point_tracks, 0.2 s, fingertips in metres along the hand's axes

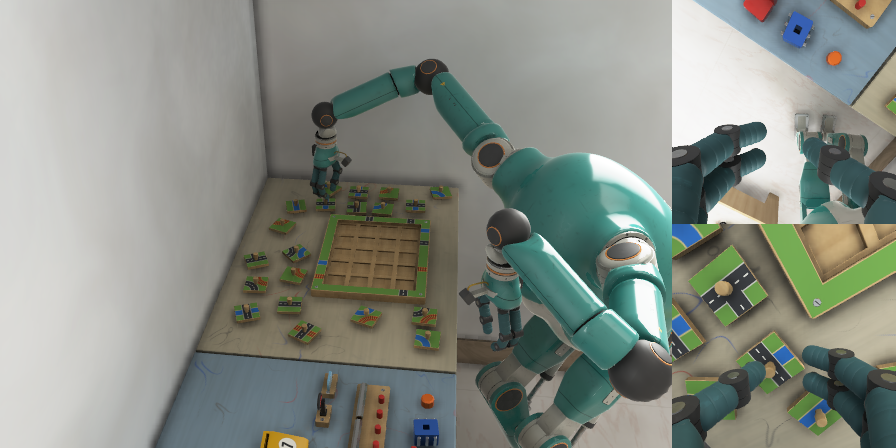R -23 -97 2152, 3 83 56, -58 47 -66, 28, tips 0 -23 145, 12 22 147, -12 22 147. L 293 205 1393, 2 83 55, -37 -51 78, 27, tips 0 23 145, 12 -21 146, -12 -21 146. Base. Camera 1199, -2 -83 -56
0: (325.5, 151.9, 2.085)
1: (331.9, 185.4, 2.168)
2: (322.0, 192.7, 2.136)
3 thumb: (0.000, -0.023, 0.145)
4 index: (0.012, 0.022, 0.147)
5 middle: (-0.012, 0.022, 0.147)
10: (500.3, 282.5, 1.327)
11: (486.9, 325.9, 1.412)
12: (500.5, 341.8, 1.375)
13 thumb: (0.000, 0.023, 0.145)
14 index: (0.012, -0.021, 0.146)
15 middle: (-0.012, -0.021, 0.146)
base: (0.000, 0.000, 0.000)

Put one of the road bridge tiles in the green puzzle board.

0: (323.7, 153.5, 2.118)
1: (330.2, 186.5, 2.201)
2: (319.8, 193.5, 2.170)
3 thumb: (0.000, -0.023, 0.146)
10: (500.2, 282.6, 1.327)
11: (486.8, 326.0, 1.412)
12: (500.5, 342.0, 1.375)
14 index: (0.012, -0.022, 0.146)
15 middle: (-0.012, -0.022, 0.146)
